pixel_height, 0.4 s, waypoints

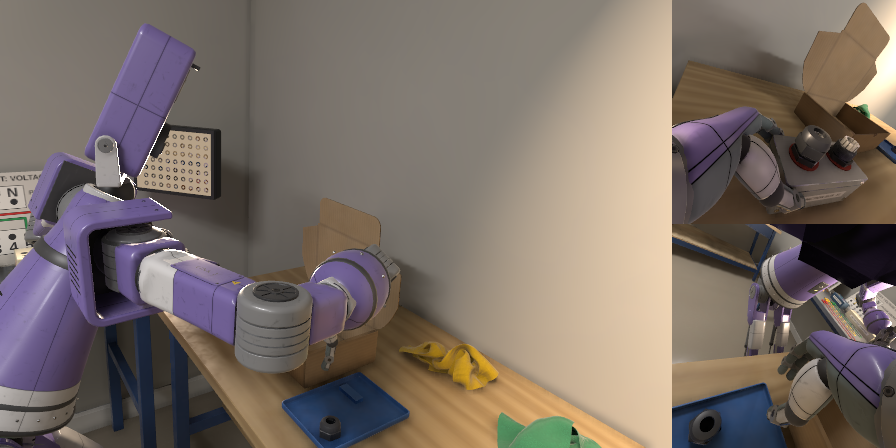R -19 515 806, 0 100 1, -99 0 16, 45, tips 15 17 125, 24 77 125, 6 77 126, -10 40 66. L -301 581 1213, 38 54 -75, -90 0 -44, 70, tips 15 -5 124, 23 -90 126, 6 -90 125, -10 -43 55. Base. Camera 626, 2 29 96, 100 -6 0

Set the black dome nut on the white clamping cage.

R331397077499528499501t500500500i500500501m500500500r500500499 L211292045500500500486t502468496i499515500m500516498r500500500 B500500500
